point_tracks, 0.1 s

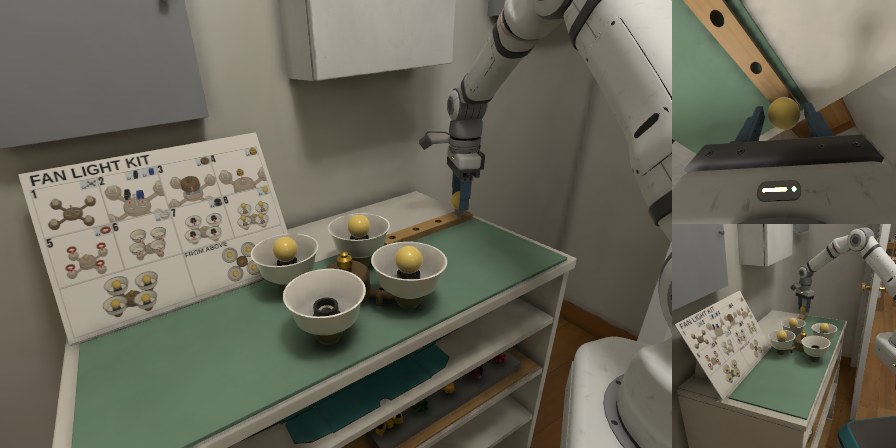R 300 -59 926, 7 90 43, 3 -44 90, 58. Base. Camera 429, -7 -90 -43
0: (462.7, 149.9, 0.875)
1: (463.5, 204.9, 0.892)
2: (455.0, 192.8, 0.961)
base: (0.000, 0.000, 0.000)

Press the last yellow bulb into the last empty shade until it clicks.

0: (462.6, 150.6, 0.875)
1: (463.4, 205.6, 0.892)
2: (454.8, 193.4, 0.962)
